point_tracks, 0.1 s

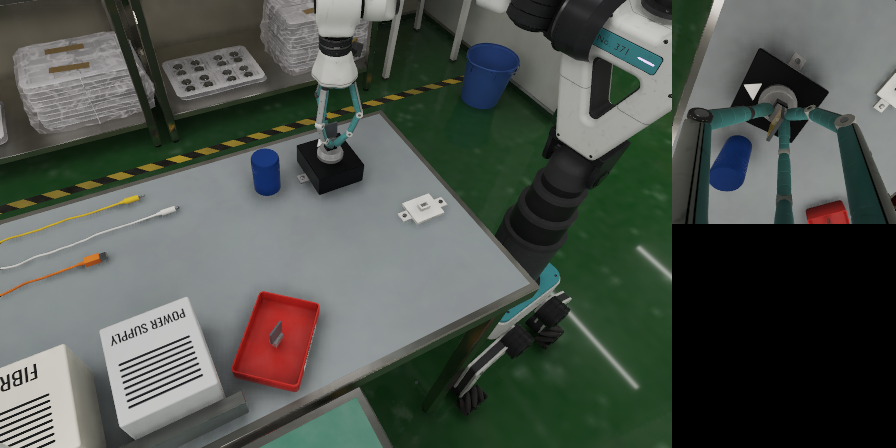R -6 -176 955, -3 67 74, 48 66 -58, 11, tips 0 -22 199, 6 4 200, -6 4 200. Base. Camera 729, 5 -63 -78
0: (333.3, 89.4, 0.866)
1: (328.5, 135.8, 0.964)
2: (335.5, 143.9, 0.946)
3: (0.000, -0.022, 0.199)
4: (0.006, 0.004, 0.200)
5: (-0.006, 0.004, 0.200)
base: (0.000, 0.000, 0.000)

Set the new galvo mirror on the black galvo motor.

0: (334.5, 76.3, 0.843)
1: (328.3, 123.9, 0.944)
2: (337.6, 134.5, 0.921)
3: (0.000, -0.028, 0.199)
4: (0.012, 0.007, 0.200)
5: (-0.012, 0.007, 0.200)
